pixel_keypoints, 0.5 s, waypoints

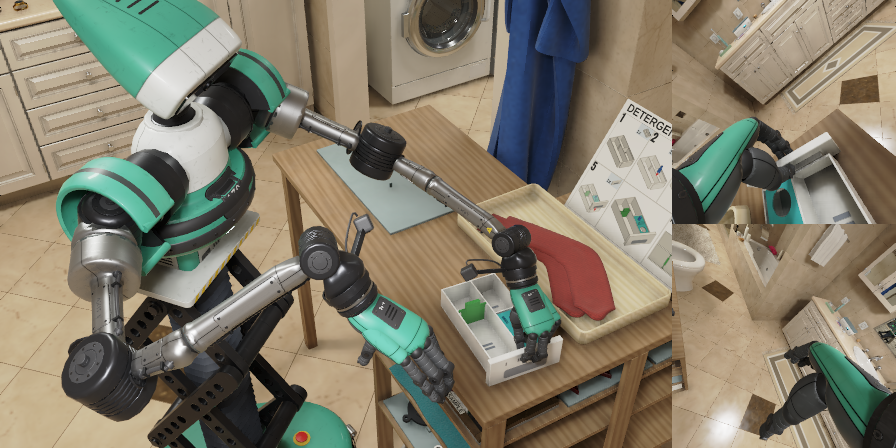R 93 199 1036, 7 78 62, 91 20 -35, 96, tips 15 -12 123, 21 106 124, 4 106 125, -13 107 122, -28 104 102. L 365 246 1466, 5 78 62, -38 -56 74, 9, tips 15 -34 125, 23 -57 126, 7 -58 126, -10 -43 56, -22 -42 51. Base. Camera 1196, -7 -78 -62

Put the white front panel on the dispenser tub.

R565623500 L693621499681678502693698497t500505500i500494500m500494500r500500503l500501503 B500500500
